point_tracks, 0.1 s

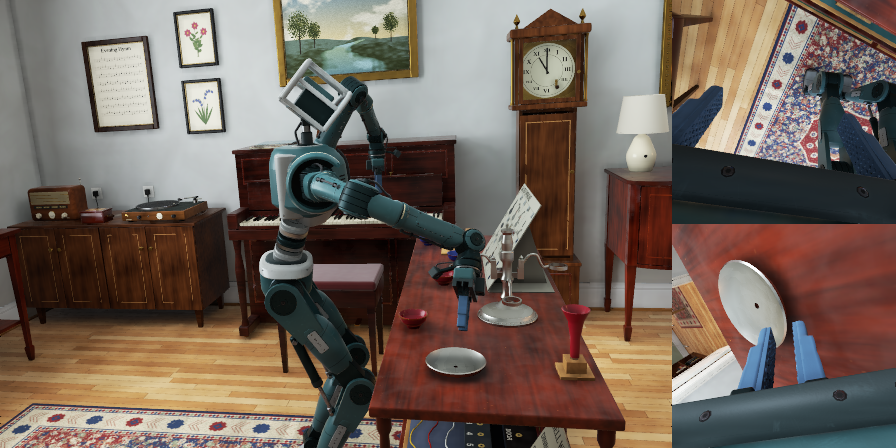R 297 235 1336, -17 90 -40, 31 44 84, 18. L 172 -145 2289, 6 98 20, -1 20 -98, 110. Base. Camera 592, -6 -98 -21
0: (465.7, 275.2, 1.385)
1: (460.6, 320.6, 1.320)
2: (462.6, 325.4, 1.352)
10: (376.3, 157.1, 2.265)
11: (378.6, 189.3, 2.226)
12: (376.7, 184.8, 2.353)
base: (0.000, 0.000, 0.000)

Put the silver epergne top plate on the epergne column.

0: (465.5, 277.0, 1.383)
1: (460.3, 322.6, 1.318)
2: (462.4, 327.2, 1.350)
10: (376.3, 157.1, 2.265)
11: (378.7, 189.3, 2.226)
12: (376.7, 184.8, 2.353)
